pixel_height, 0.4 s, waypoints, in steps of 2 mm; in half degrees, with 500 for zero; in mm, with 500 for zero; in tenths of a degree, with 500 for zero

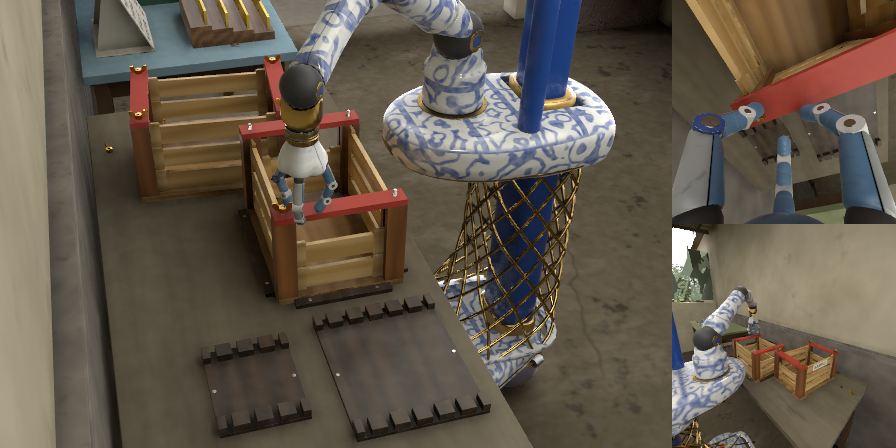R -59 944 1327, -1 100 1, 78 1 -62, 45, tips 0 -35 148, 25 14 147, -25 14 147. Base. Camera 1953, 0 59 80, 100 0 0

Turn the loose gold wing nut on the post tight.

R289213505499489500496t500507499i500500500m500500500 B500500501
